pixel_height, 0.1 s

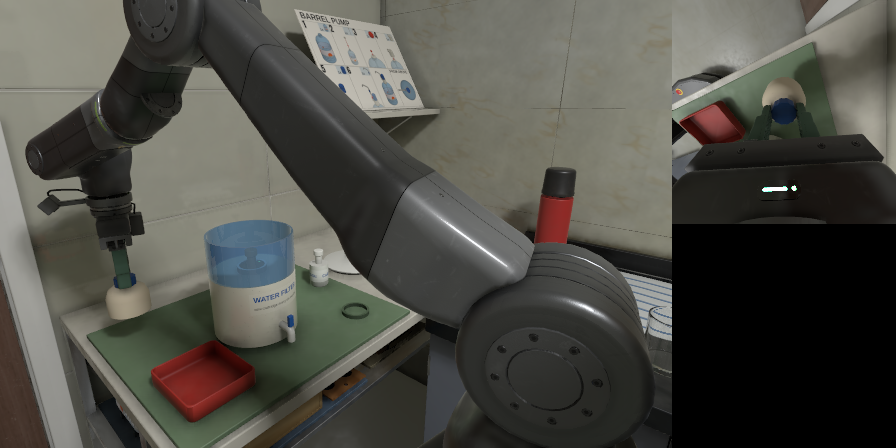R -386 302 664, 0 100 -1, -46 1 89, 35. Camera 439, 0 30 95, 100 1 0

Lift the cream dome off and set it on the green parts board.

R127295098501514500490
